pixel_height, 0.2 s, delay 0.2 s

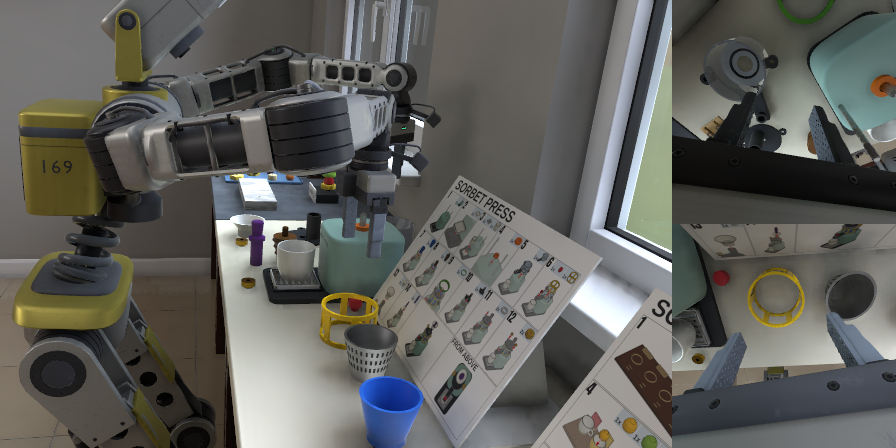R 64 316 928, 0 100 0, 38 0 -92, 87. L 137 287 1295, -1 100 0, -56 0 -83, 58. Base. Camera 497, 2 30 95, 100 -8 0

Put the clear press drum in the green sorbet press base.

R360239181 L374184173500468500500 B500500500
